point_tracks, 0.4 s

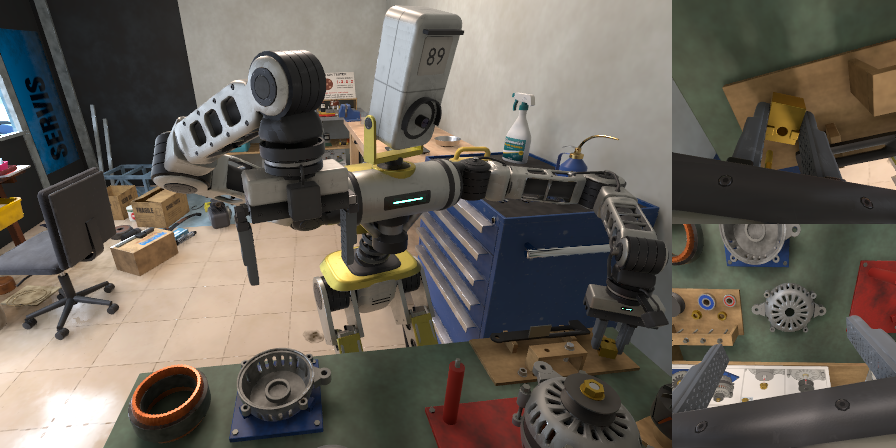R -42 48 455, 3 91 42, 94 -17 29, 110. L 549 244 740, 3 91 42, -92 -14 36, 28. Base. Camera 594, -3 -91 -42
0: (293.5, 168.5, 0.404)
1: (248.4, 273.0, 0.435)
2: (349.7, 251.8, 0.474)
10: (624.5, 294.6, 0.689)
11: (592.4, 340.4, 0.748)
12: (620.5, 346.5, 0.731)
base: (0.000, 0.000, 0.000)

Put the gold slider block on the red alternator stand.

0: (293.1, 168.4, 0.404)
1: (248.0, 272.9, 0.436)
2: (349.4, 251.7, 0.474)
10: (619.1, 280.7, 0.651)
11: (590.3, 327.2, 0.717)
12: (611.0, 339.1, 0.687)
